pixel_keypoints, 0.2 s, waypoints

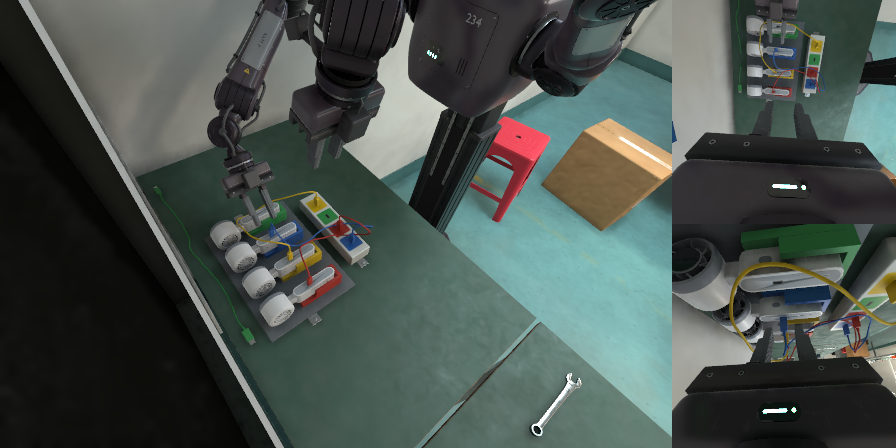R -170 -17 802, 36 89 28, 79 -45 42, 30. L -18 -105 502, -20 45 87, 79 -45 42, 29. Base. Camera 734, 7 -61 -79

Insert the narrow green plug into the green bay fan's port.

R400385452412467465433454452 L505298501500386501474403501 B500500500
